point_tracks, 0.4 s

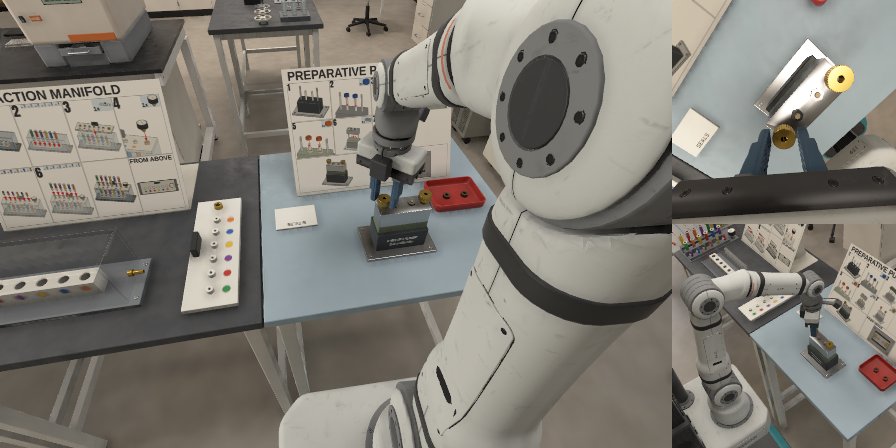R 95 -52 631, 1 67 74, 83 42 -38, 31. Camera 1423, 0 -67 -74
0: (391.1, 144.6, 0.542)
1: (372.3, 191.7, 0.640)
2: (395.1, 201.6, 0.621)

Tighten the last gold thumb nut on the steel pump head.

0: (391.0, 144.7, 0.542)
1: (373.1, 195.6, 0.633)
2: (393.9, 197.7, 0.629)
